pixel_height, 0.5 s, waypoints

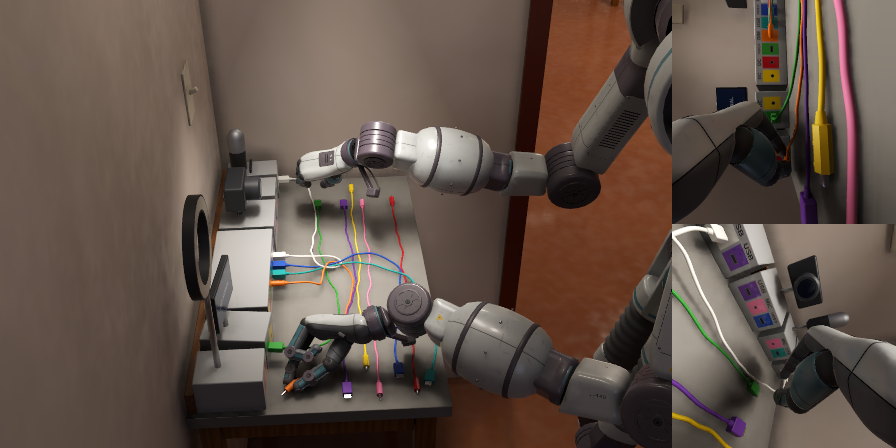R -85 1008 1631, -13 76 64, -99 -13 -4, 8, tips 21 38 153, 24 78 155, 9 54 93. L -114 1062 1034, -60 53 -60, 77 17 -61, 0, tips 18 -44 153, 25 -69 155, 9 -54 80. Base. Camera 1084, -2 57 82, 100 4 0

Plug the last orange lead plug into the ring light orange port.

R315182077500500500499t500501499i500500500m500500500 L296366048499521482501t502494498i500507498m500499502 B500500500
